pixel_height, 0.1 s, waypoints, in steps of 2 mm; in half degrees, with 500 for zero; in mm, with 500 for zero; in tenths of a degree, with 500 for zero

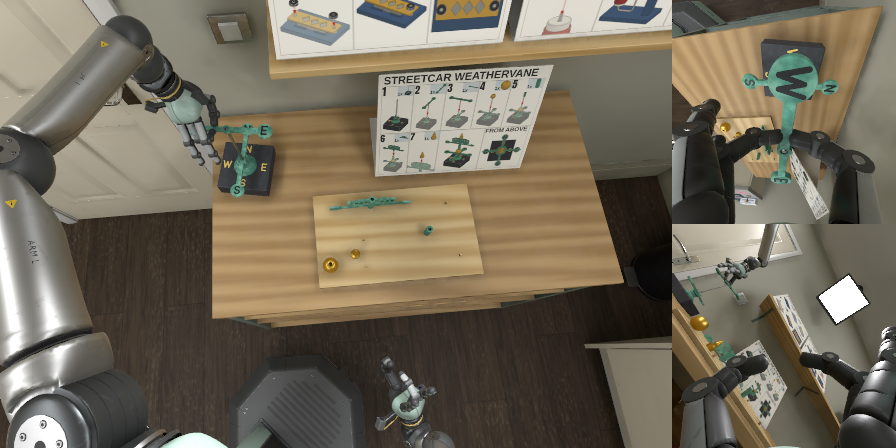R 132 1011 -44, -29 -62 73, 44 -76 -48, 32, tips 0 -26 129, 23 102 129, 0 24 131, -23 103 129. L -290 859 490, 32 94 -8, 12 5 99, 5, tips 0 14 129, 23 -78 145, 0 -9 131, -23 -78 145. Base. Camera 1960, -1 96 29, 100 1 0

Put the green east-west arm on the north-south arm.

R394366475500500500501t500500500i500500500m500500500r500499501 L214130549500500500495t500487491i500500500m500521484r500500500 B500501500
